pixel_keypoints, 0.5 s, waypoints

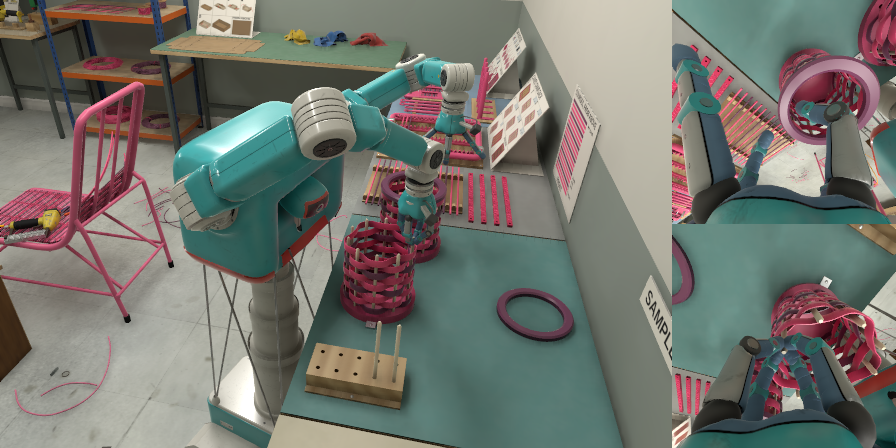R 177 34 1177, -1 83 55, -83 -31 46, 1, tips 0 -8 122, 8 0 123, 0 7 123, -7 0 123. L 299 -185 1396, -1 84 54, -21 52 -83, 39, tips 0 26 123, 95 0 110, 0 -26 123, -95 0 109. Base. Camera 880, 2 -84 -54

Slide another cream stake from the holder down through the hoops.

R580462508578531509573527506t500520486i471498477m501472478r529498476 L614334500608405498609390502t500501500i502500498m500500500r498500498
